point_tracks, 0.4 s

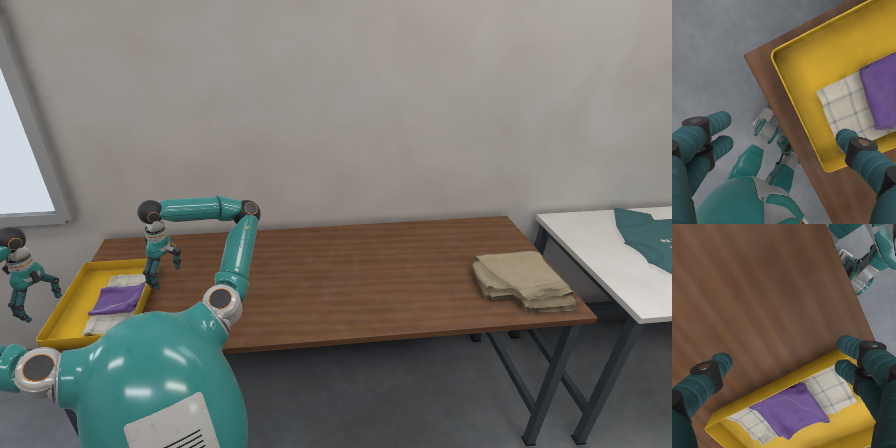R -550 164 1410, -1 85 53, -38 49 -79, 89, tips 0 -54 145, 12 53 147, -12 53 147. L -874 240 1290, 0 84 54, 37 -50 78, 89, tips 0 54 146, 12 -53 147, -12 -52 147. Base. Camera 1877, 0 -85 -52
0: (157.7, 243.0, 1.347)
1: (176.5, 264.2, 1.453)
2: (153.4, 283.6, 1.367)
3: (0.000, -0.054, 0.145)
4: (0.012, 0.053, 0.147)
5: (-0.012, 0.053, 0.147)
10: (24.8, 272.3, 1.225)
11: (56.5, 292.4, 1.332)
12: (23.1, 316.2, 1.247)
13: (0.000, 0.054, 0.146)
14: (0.012, -0.053, 0.147)
15: (-0.012, -0.052, 0.147)
base: (0.000, 0.000, 0.000)

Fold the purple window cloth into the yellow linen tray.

0: (165.4, 242.5, 1.350)
1: (184.3, 263.9, 1.455)
2: (160.6, 283.1, 1.369)
5: (-0.012, 0.053, 0.146)
10: (22.3, 275.1, 1.214)
11: (54.8, 295.8, 1.320)
12: (19.7, 319.5, 1.235)
15: (-0.012, -0.053, 0.147)
